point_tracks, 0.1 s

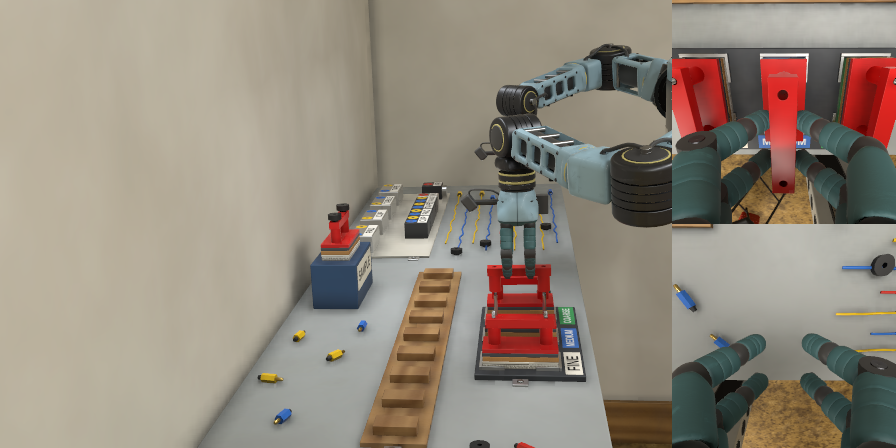R 393 -43 2025, 6 97 24, 17 -24 95, 27, tips 19 -22 131, 19 22 131, -19 22 131, -19 -21 132. L 304 74 1567, 7 97 23, 20 -24 95, 14, tips 19 14 130, 19 -16 130, -19 -15 131, -19 15 130. Base. Camera 596, -6 -97 -24
0: (517.0, 147.6, 1.996)
1: (518.1, 205.3, 2.002)
2: (517.8, 200.4, 2.047)
3: (0.019, -0.022, 0.131)
4: (0.019, 0.022, 0.131)
5: (-0.019, 0.022, 0.131)
6: (-0.019, -0.021, 0.132)
10: (516.3, 196.8, 1.539)
11: (518.0, 264.5, 1.583)
12: (517.7, 270.3, 1.551)
13: (0.019, 0.014, 0.130)
14: (0.019, -0.016, 0.130)
15: (-0.019, -0.015, 0.131)
16: (-0.019, 0.015, 0.130)
base: (0.000, 0.000, 0.000)

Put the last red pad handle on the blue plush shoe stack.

0: (517.1, 147.6, 1.996)
1: (518.2, 205.3, 2.002)
2: (517.9, 200.3, 2.047)
3: (0.019, -0.021, 0.131)
4: (0.019, 0.021, 0.131)
5: (-0.019, 0.021, 0.131)
6: (-0.019, -0.022, 0.131)
10: (516.9, 197.7, 1.540)
11: (518.5, 266.6, 1.577)
12: (518.4, 270.0, 1.558)
13: (0.019, 0.000, 0.124)
14: (0.019, 0.008, 0.118)
15: (-0.019, 0.010, 0.118)
16: (-0.019, -0.008, 0.119)
